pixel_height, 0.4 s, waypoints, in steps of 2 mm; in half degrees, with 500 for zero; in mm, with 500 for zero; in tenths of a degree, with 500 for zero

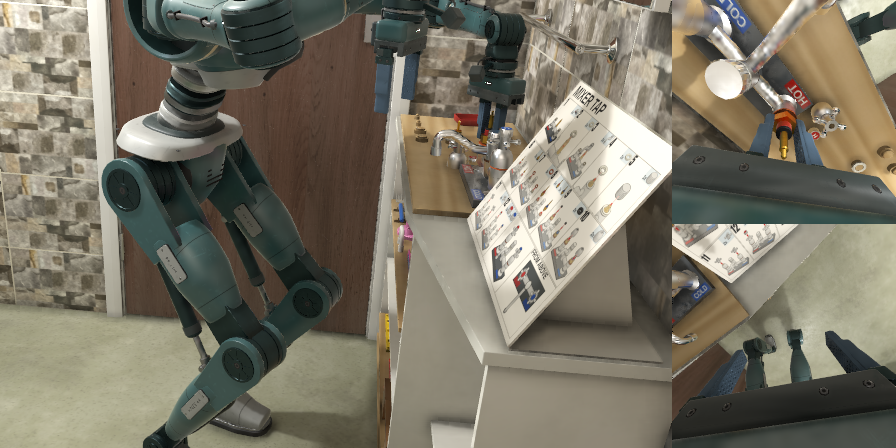R 111 236 1095, 0 100 0, -42 0 -91, 110. L 338 360 1387, 1 100 0, -57 0 82, 27. Base. Camera 1204, 3 38 92, 100 -7 0

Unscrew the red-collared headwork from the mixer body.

R395097484 L488134422499396501489 B500500500
